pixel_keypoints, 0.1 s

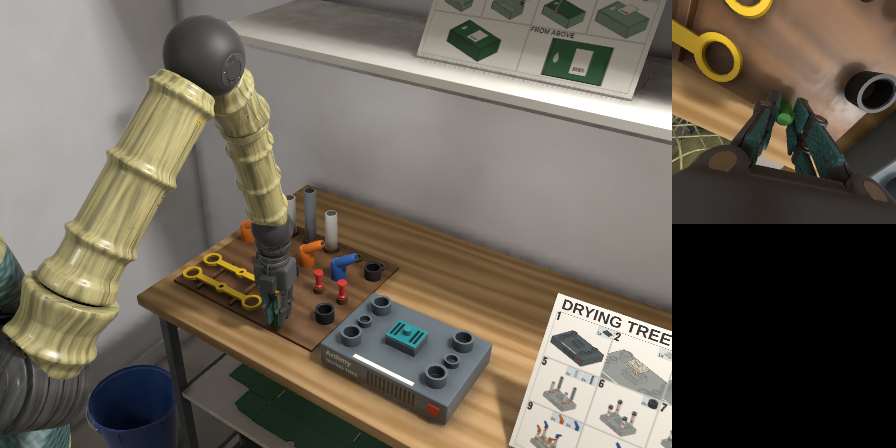R -132 202 1435, 0 84 54, 95 17 -28, 19. Camera 988, 0 -84 -54

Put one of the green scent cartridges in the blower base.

R439566499435628499448632500
